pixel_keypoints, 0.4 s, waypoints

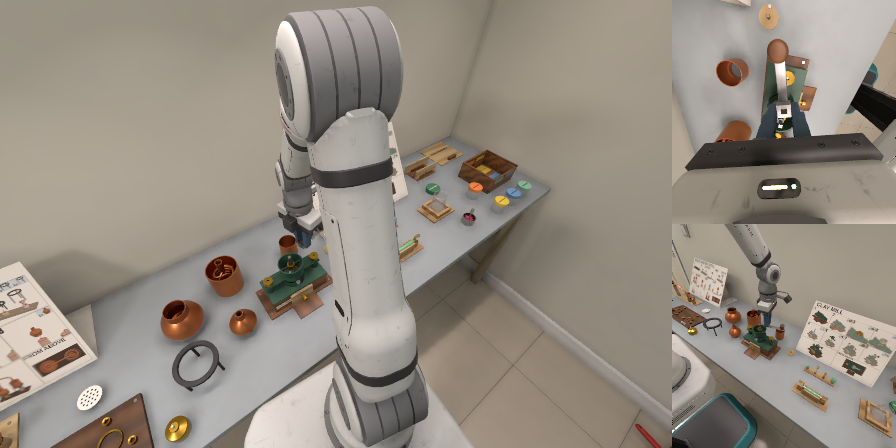R -89 45 778, 0 69 72, 78 45 -43, 19. Base. Camera 790, 0 -69 -73

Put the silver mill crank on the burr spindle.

R445490476449532478455542478 B500500500
